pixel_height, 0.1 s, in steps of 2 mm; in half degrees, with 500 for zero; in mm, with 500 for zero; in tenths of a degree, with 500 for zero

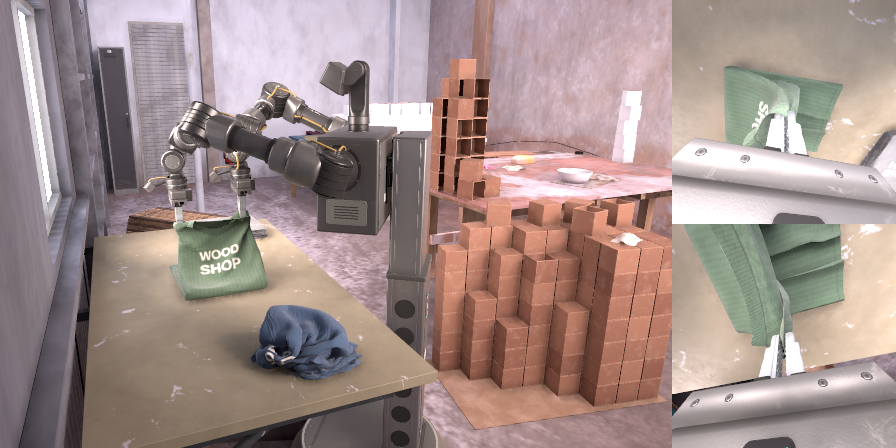R -317 446 1711, 0 100 0, -37 0 93, 7. L -505 462 1628, 0 100 0, -37 0 93, 2. Base. Camera 1467, 0 27 96, 100 0 0

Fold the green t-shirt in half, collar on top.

R239213511500497500501 L176225503500496500499 B500500481
